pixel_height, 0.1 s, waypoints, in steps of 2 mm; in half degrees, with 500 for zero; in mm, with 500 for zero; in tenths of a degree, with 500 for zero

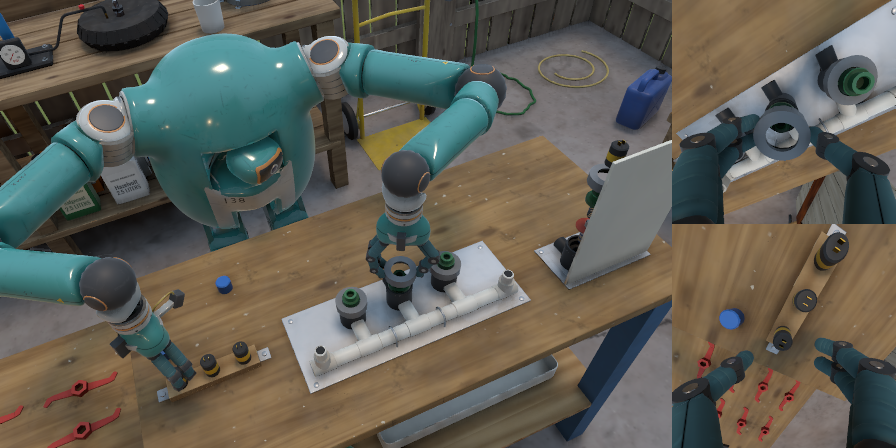R -359 783 417, 1 100 -1, 80 -1 -60, 67, tips 0 -43 145, 12 41 147, -12 42 146. L 55 767 584, -2 100 0, 98 2 -19, 50, tips 0 33 145, 12 -34 146, -12 -35 146. Base. Camera 1725, -6 73 68, 100 9 0

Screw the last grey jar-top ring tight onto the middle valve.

R165364470500500500491t500509500i500492500m500492500 L400267479500500500486t500467487i500528492m500529492 B500500500
